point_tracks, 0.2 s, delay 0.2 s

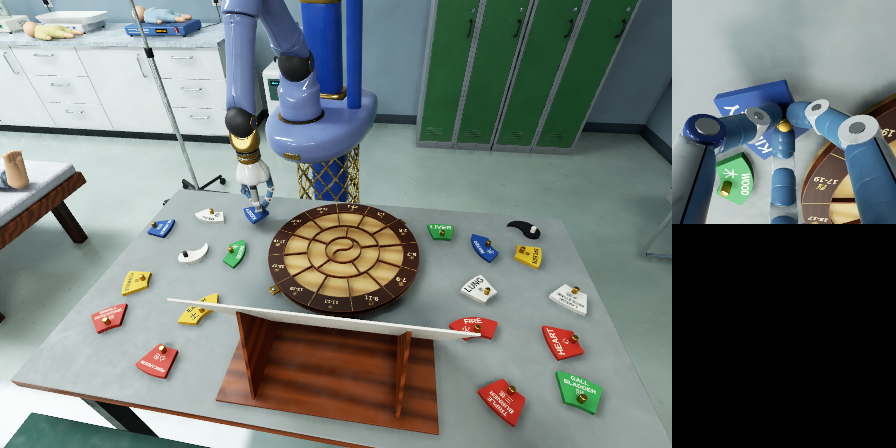R -217 -55 993, 4 75 66, 91 25 -34, 7, tips 0 -10 146, 10 5 147, -11 6 147. Base. Camera 659, -3 -76 -65
0: (251.0, 167.7, 0.914)
1: (255.4, 202.7, 0.997)
2: (263.2, 204.8, 0.988)
3: (0.000, -0.010, 0.146)
4: (0.010, 0.005, 0.147)
5: (-0.011, 0.006, 0.147)
base: (0.000, 0.000, 0.000)

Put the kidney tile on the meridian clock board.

0: (273.8, 180.5, 0.858)
1: (278.8, 215.7, 0.943)
2: (282.9, 219.2, 0.931)
3: (0.000, -0.003, 0.143)
4: (-0.002, -0.001, 0.140)
5: (0.000, 0.000, 0.140)
